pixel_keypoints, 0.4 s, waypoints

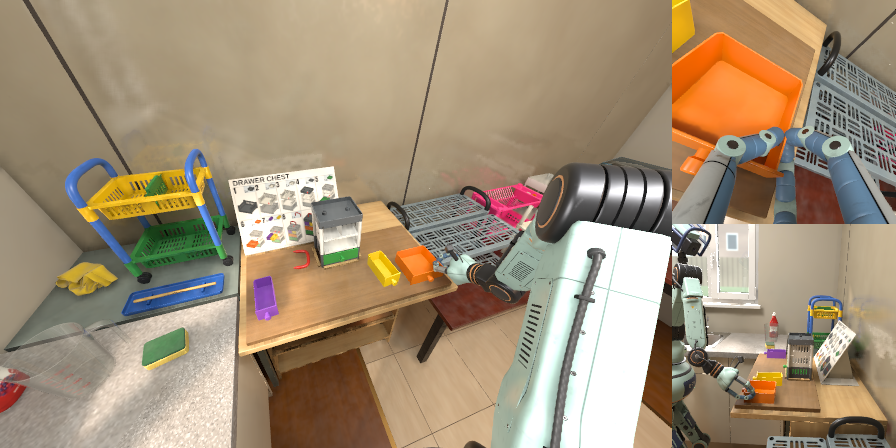R 364 138 794, -25 -3 97, 95 -18 24, 0, tips 0 -9 147, 7 5 146, -4 5 146. Base. Camera 653, 0 -79 -61

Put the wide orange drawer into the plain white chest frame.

R630561480595554477610548490t500535474i464478462m535478460 B500500500
